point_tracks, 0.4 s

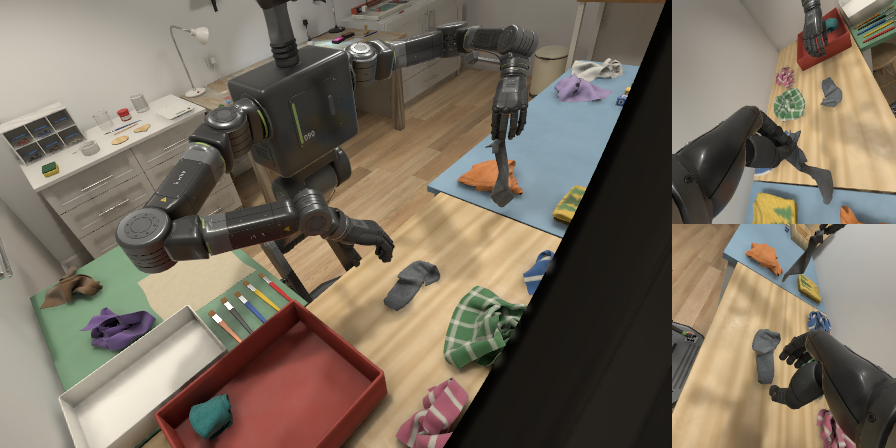R 75 78 913, 17 76 63, 91 -37 20, 44, tips 15 18 124, 21 76 125, 4 77 125, -13 77 122, -28 79 109. L 414 -226 986, 14 80 58, 39 -58 71, 0, tips 15 -45 124, 25 -47 125, 5 -49 126, -13 -47 122, -28 -49 110. Base. Camera 1619, -17 -75 -64
0: (360.1, 216.9, 0.837)
1: (354.6, 261.2, 0.906)
2: (378.6, 250.7, 0.919)
3: (0.015, 0.018, 0.124)
4: (0.021, 0.076, 0.125)
5: (0.004, 0.077, 0.125)
6: (-0.013, 0.077, 0.122)
7: (-0.028, 0.079, 0.109)
10: (503.1, 86.9, 0.916)
11: (498.1, 132.7, 0.993)
12: (497.4, 136.0, 0.978)
13: (0.015, -0.045, 0.124)
14: (0.025, -0.047, 0.125)
15: (0.005, -0.049, 0.126)
16: (-0.013, -0.047, 0.122)
17: (-0.028, -0.049, 0.110)
base: (0.000, 0.000, 0.000)

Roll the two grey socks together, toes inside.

0: (360.1, 216.9, 0.837)
1: (354.7, 261.2, 0.906)
2: (378.7, 250.7, 0.919)
3: (0.015, 0.017, 0.124)
10: (503.1, 86.8, 0.916)
11: (498.1, 132.7, 0.993)
12: (497.4, 136.0, 0.979)
13: (0.017, -0.065, 0.114)
14: (0.020, -0.036, 0.120)
15: (0.005, -0.042, 0.122)
16: (-0.013, -0.046, 0.122)
17: (-0.027, -0.050, 0.109)
